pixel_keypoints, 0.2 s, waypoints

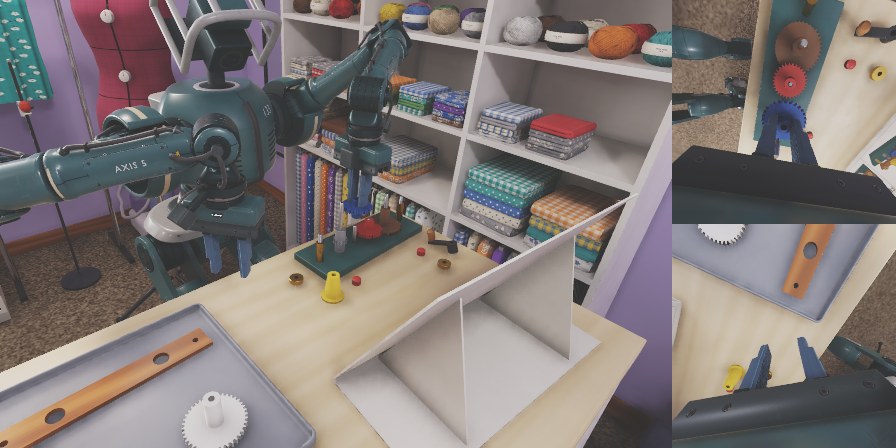R -168 67 676, -4 86 51, -98 -12 14, 38. L 44 -53 867, -6 86 50, 69 40 -60, 19. Base. Camera 520, 4 -86 -51

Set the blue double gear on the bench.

R417433546439533547404531536 L533366488531454495524449483 B500500500
